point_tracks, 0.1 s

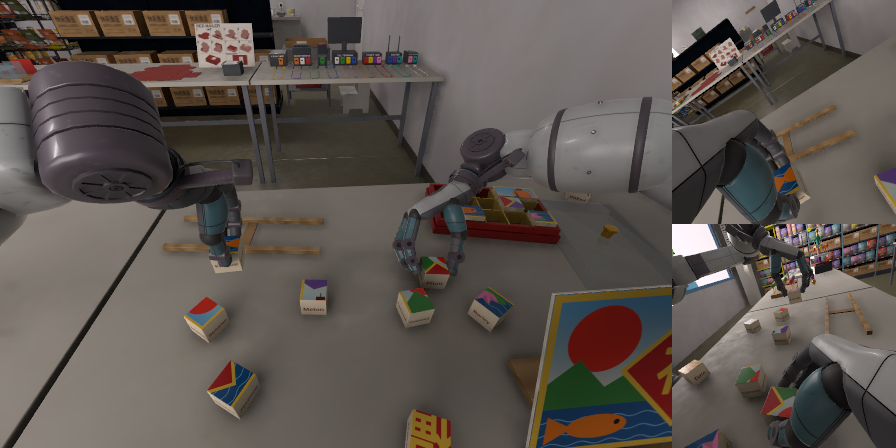R 183 78 531, -2 99 -10, -100 -2 4, 46, tips 21 24 153, 30 91 155, 5 91 155. L -177 30 455, 0 78 63, 13 62 -77, 40, tips 22 -28 153, 30 -88 154, 6 -88 154. Base. Camera 430, 0 -77 -63
0: (431.0, 201.5, 0.543)
1: (449.4, 264.5, 0.530)
2: (414.1, 263.6, 0.532)
3: (0.021, 0.024, 0.153)
4: (0.030, 0.091, 0.155)
5: (0.005, 0.091, 0.155)
10: (204.1, 176.3, 0.379)
11: (222.6, 254.6, 0.432)
12: (228.8, 229.8, 0.478)
13: (0.022, -0.028, 0.153)
14: (0.030, -0.088, 0.154)
15: (0.006, -0.088, 0.154)
base: (0.000, 0.000, 0.000)

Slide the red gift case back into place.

0: (430.7, 196.9, 0.545)
1: (450.8, 259.6, 0.531)
2: (412.2, 258.6, 0.534)
3: (0.021, 0.021, 0.153)
4: (0.030, 0.094, 0.155)
5: (0.005, 0.094, 0.155)
10: (204.1, 176.2, 0.379)
11: (223.4, 251.3, 0.437)
12: (228.1, 232.5, 0.472)
13: (0.023, -0.039, 0.151)
14: (0.029, -0.081, 0.153)
15: (0.007, -0.085, 0.153)
